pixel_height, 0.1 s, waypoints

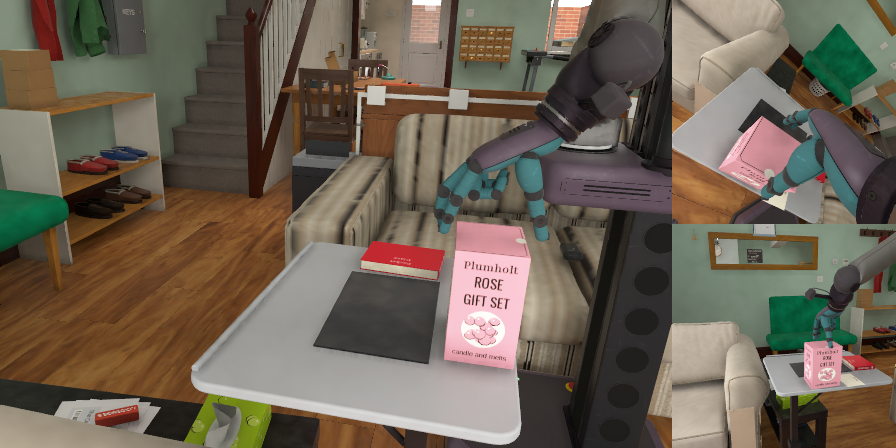R 200 222 622, 0 100 1, -98 -1 22, 96, tips 15 -12 123, 24 106 124, 6 106 125, -10 40 66, -22 39 59. Camera 698, 1 34 94, 100 -2 0

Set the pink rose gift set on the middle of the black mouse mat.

R489246449499499500500t501499500m500499501r500500499l500500500
